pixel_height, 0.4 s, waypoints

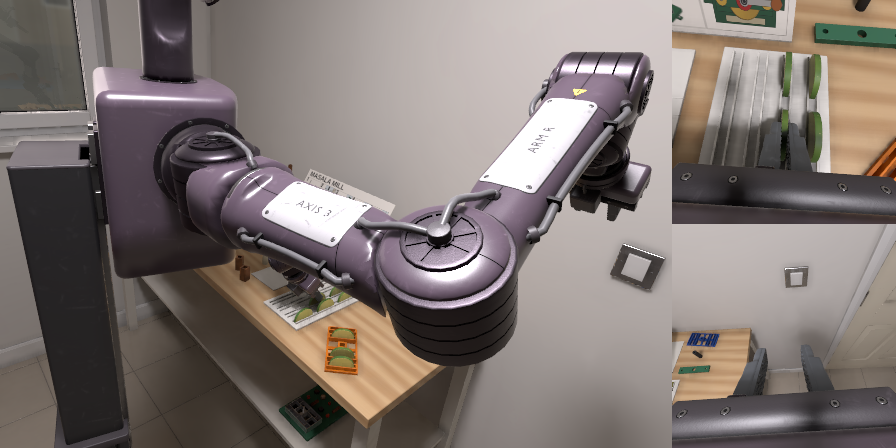R 425 193 602, 55 62 56, 71 0 -70, 37. L 15 684 1034, 45 79 42, 68 0 -73, 6. Base. Camera 721, 4 40 92, 99 -10 0

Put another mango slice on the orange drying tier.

R595206529 L318278097501513500501 B500500500
